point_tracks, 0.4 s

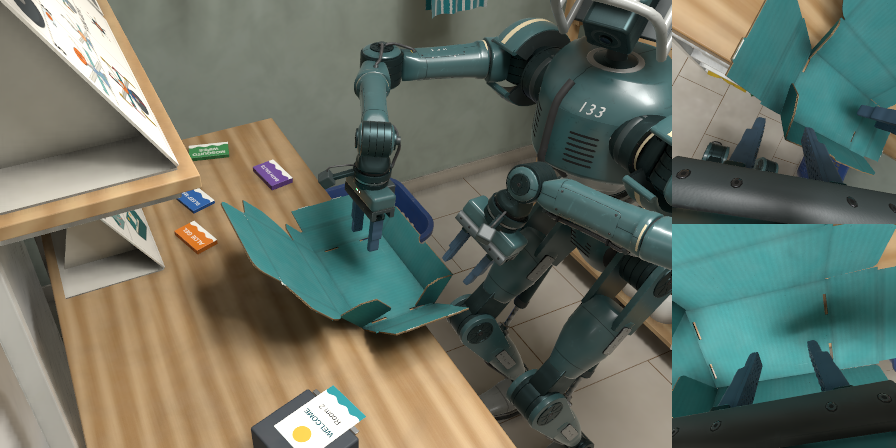R 56 20 1383, -6 81 59, -43 -55 71, 55. L 216 73 1262, -43 66 61, -60 -72 36, 44. Base. Camera 1840, -2 -77 -64
0: (369.9, 180.8, 1.313)
1: (373.3, 245.1, 1.357)
2: (355.3, 222.7, 1.410)
10: (498.6, 219.1, 1.189)
11: (447.3, 251.6, 1.274)
12: (471.6, 278.9, 1.251)
base: (0.000, 0.000, 0.000)

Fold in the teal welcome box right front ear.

0: (380.8, 143.6, 1.358)
1: (377.1, 204.0, 1.402)
2: (373.0, 199.3, 1.421)
10: (430.4, 194.2, 1.208)
11: (395.4, 230.7, 1.311)
12: (427.2, 266.6, 1.250)
